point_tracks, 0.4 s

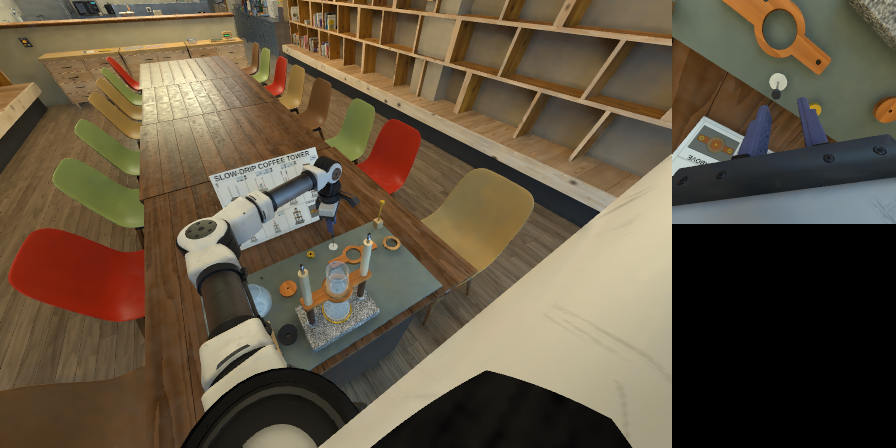R -14 4 820, 5 70 71, -20 70 -68, 32. Base. Head -32 46. Camera 1465, 0 -69 -72
0: (328.7, 197.4, 0.735)
1: (332.5, 218.9, 0.838)
2: (329.3, 229.4, 0.803)
base: (0.000, 0.000, 0.000)
head: (-0.557, 0.806)

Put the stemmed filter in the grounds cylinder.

0: (331.6, 200.1, 0.758)
1: (333.2, 220.3, 0.863)
2: (330.6, 230.7, 0.827)
